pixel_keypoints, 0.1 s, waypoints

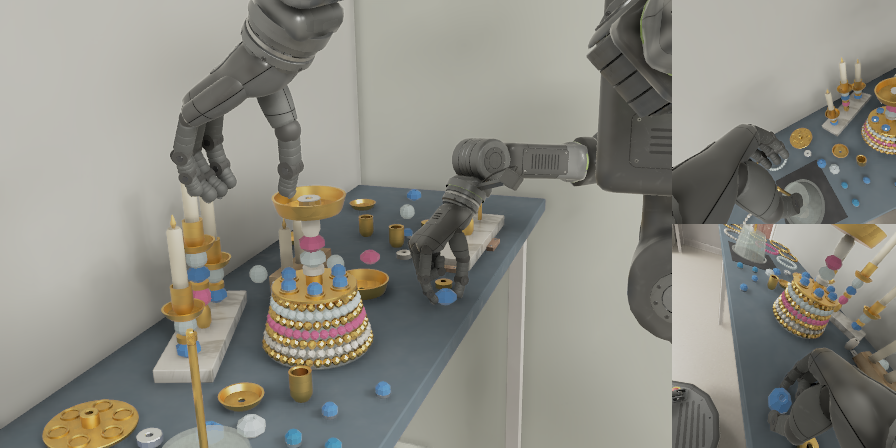R 170 108 1226, 14 98 15, -90 18 -40, 17, tips 15 24 124, 15 67 125, 7 44 67, -9 40 60, -21 40 54. L -73 -39 701, 13 87 48, 91 9 -40, 47, tips 15 -16 124, 21 -78 126, 4 -78 125, -12 -78 122, -27 -80 109. Base. Camera 518, -5 -95 -32

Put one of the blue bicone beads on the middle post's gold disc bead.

R601448519616556517603561521t501512497i502488497m500500496r500500498l500501497 L392239500453437499384429501t500500500i500500500m500500500r500500500l500500500 B500500500
